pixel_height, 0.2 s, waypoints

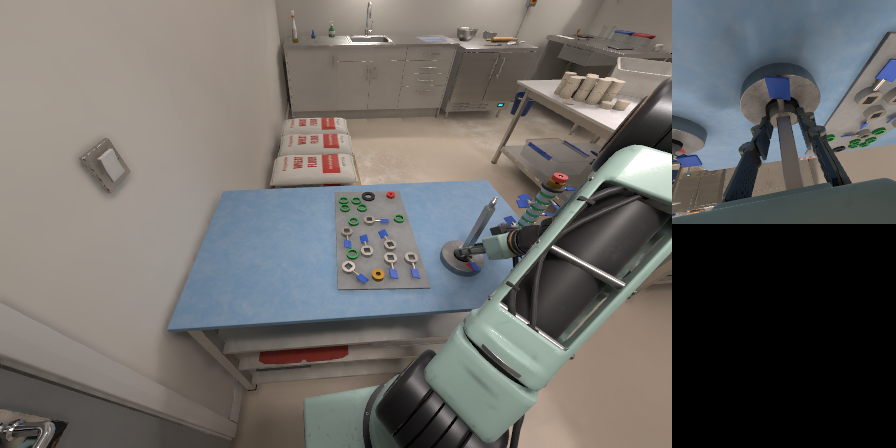R 419 618 504, -17 82 55, -95 1 -31, 41. Base. Camera 681, 0 71 71, 100 0 0

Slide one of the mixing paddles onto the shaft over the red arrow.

R467249062500500500513 B500500500
